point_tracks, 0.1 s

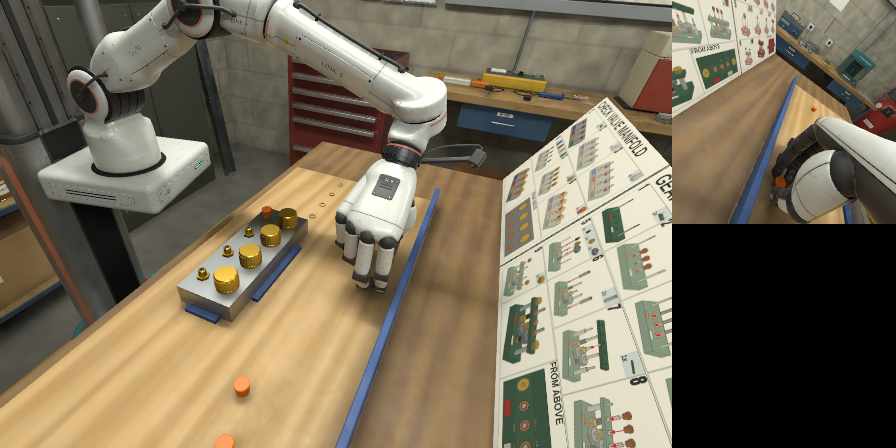R 75 90 604, -6 82 57, -47 48 -74, 11, tips 22 50 176, 34 83 178, 8 82 178, -14 57 92, -30 56 83. Base. Camera 454, 6 -81 -58
0: (388.1, 218.1, 0.535)
1: (381.0, 269.2, 0.616)
2: (374.3, 279.6, 0.593)
3: (0.022, 0.050, 0.176)
4: (0.034, 0.083, 0.178)
5: (0.008, 0.082, 0.178)
6: (-0.014, 0.057, 0.092)
7: (-0.030, 0.056, 0.083)
base: (0.000, 0.000, 0.000)

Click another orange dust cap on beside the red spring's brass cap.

0: (388.0, 217.8, 0.535)
1: (379.8, 270.8, 0.611)
2: (375.4, 277.5, 0.597)
3: (0.023, 0.070, 0.170)
4: (0.032, 0.075, 0.175)
5: (0.009, 0.073, 0.174)
6: (-0.014, 0.057, 0.088)
7: (-0.029, 0.057, 0.079)
